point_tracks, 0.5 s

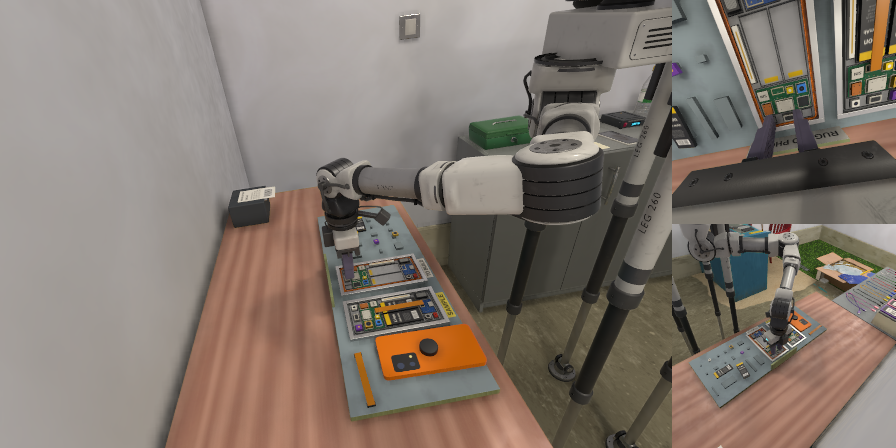R 27 101 785, 11 84 52, 12 51 -85, 26. Base. Camera 544, -11 -84 -53
0: (341.8, 222.6, 0.722)
1: (345.6, 261.3, 0.804)
2: (348.7, 273.9, 0.765)
base: (0.000, 0.000, 0.000)

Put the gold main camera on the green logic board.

0: (369.5, 198.2, 0.779)
1: (370.0, 236.7, 0.862)
2: (374.7, 247.1, 0.822)
